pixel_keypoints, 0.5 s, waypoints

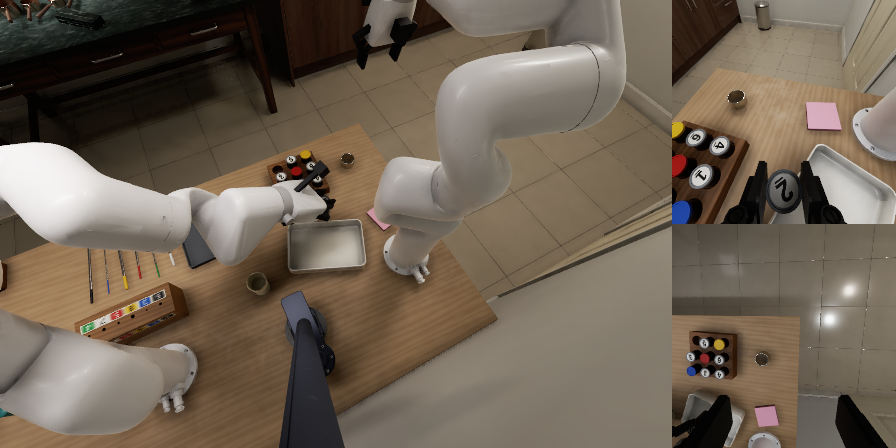R 105 -415 733, -15 38 91, 88 -37 30, 89. L -35 -61 738, 55 -13 83, 65 68 -32, 31. Camera 1587, 0 -43 -90

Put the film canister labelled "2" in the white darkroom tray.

R556175500 L476511487512509488507501476
